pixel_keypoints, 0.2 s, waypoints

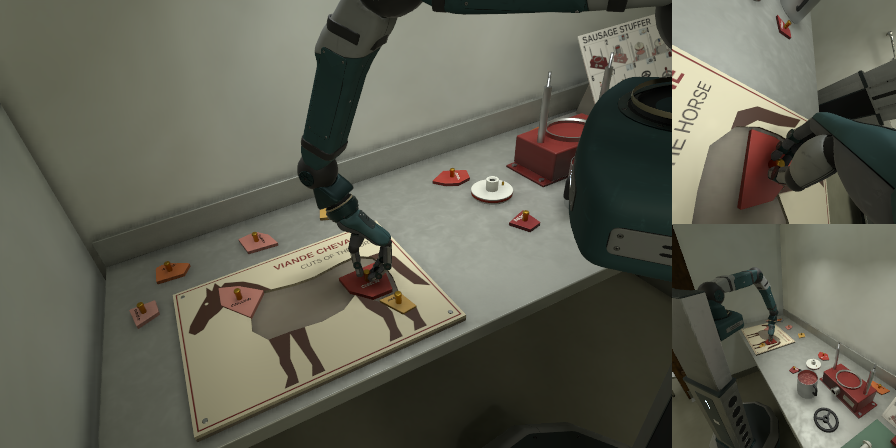R 64 98 896, -8 91 40, 98 14 -13, 8, tips 16 33 124, 24 55 125, 6 56 125. Base. Camera 637, -14 -81 -57

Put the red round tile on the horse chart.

R538491501526569500536571501t501504500i499497499m500500500 B500500500
